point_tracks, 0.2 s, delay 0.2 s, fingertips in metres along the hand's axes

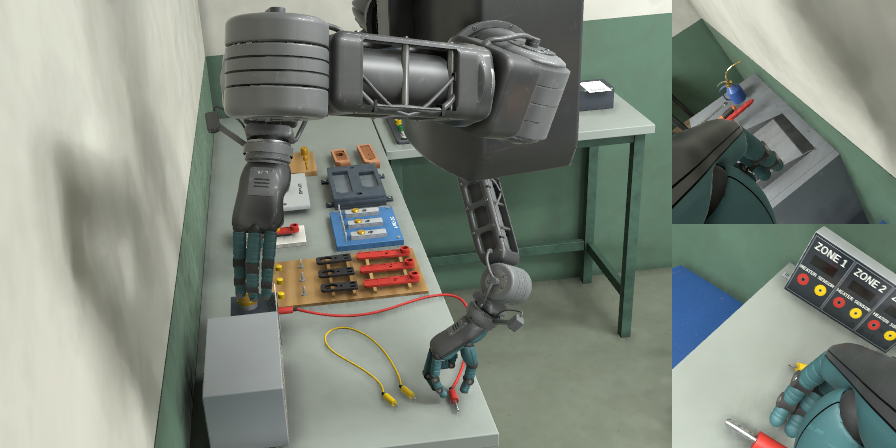R 218 305 1729, 7 93 37, -100 9 -4, 25, tips 15 27 125, 24 67 125, 7 67 125, -10 40 66. L -113 55 1243, -3 85 52, 7 -52 85, 96, tips 15 12 123, 21 -106 124, 4 -106 125, -13 -107 122. Base. Camera 1050, -7 -90 -42
0: (450.3, 329.6, 1.685)
1: (464.1, 385.5, 1.730)
2: (440.2, 387.8, 1.728)
3 thumb: (0.015, 0.027, 0.125)
4 index: (0.024, 0.067, 0.125)
5 middle: (0.007, 0.067, 0.125)
6 ring: (-0.010, 0.040, 0.066)
10: (249.3, 185.7, 1.180)
11: (256.9, 240.5, 1.293)
12: (244.2, 289.0, 1.194)
13 thumb: (0.015, 0.012, 0.123)
14 index: (0.021, -0.106, 0.124)
15 middle: (0.004, -0.106, 0.125)
16 ring: (-0.013, -0.107, 0.122)
base: (0.000, 0.000, 0.000)

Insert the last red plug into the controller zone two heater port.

0: (450.6, 335.3, 1.689)
1: (464.3, 390.5, 1.735)
2: (440.3, 393.0, 1.733)
10: (249.3, 185.7, 1.180)
11: (256.9, 240.5, 1.293)
12: (244.2, 289.1, 1.194)
